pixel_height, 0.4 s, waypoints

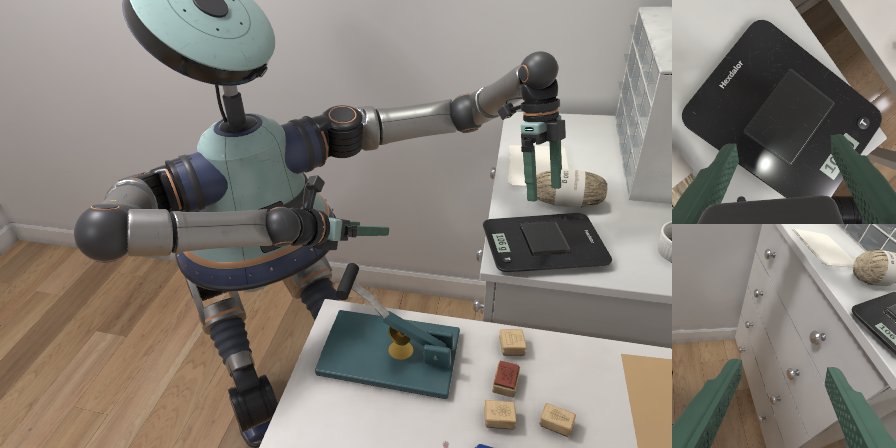R -2 704 937, 66 50 56, 73 -25 -64, 68. L 350 655 959, 7 95 -30, -74 -16 -65, 76. Camera 816, -6 59 81, 100 10 0

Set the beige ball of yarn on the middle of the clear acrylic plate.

R430209102536534486500 L573161156496454517504
